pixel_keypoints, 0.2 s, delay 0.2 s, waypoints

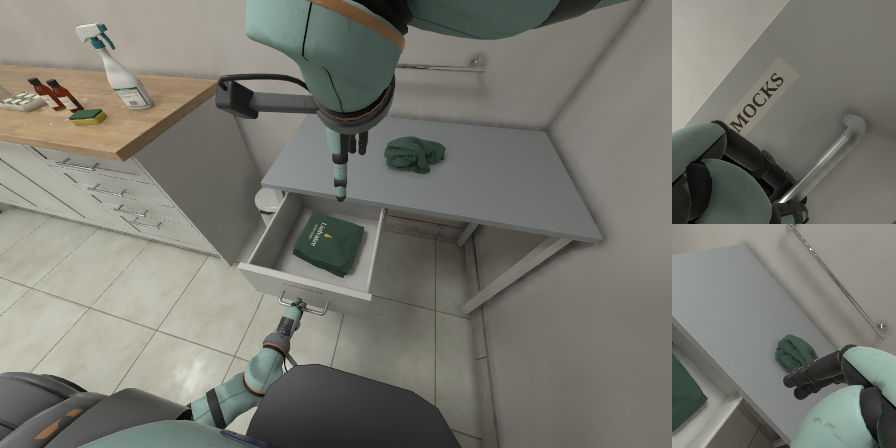R 18 -76 304, 4 62 79, 24 -77 59, 81, tips 13 -10 103, 18 89 104, 3 90 105. L -98 245 649, 18 5 98, -19 98 -1, 0, tips 12 -36 103, 17 -45 105, 5 -43 105. Base. Head 14 43. Camera 719, -4 -61 -79

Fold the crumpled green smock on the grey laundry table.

R515261496505453498520384498 L449652486465633489467619489t504476487i500517492m500508495 B499500500 E501500
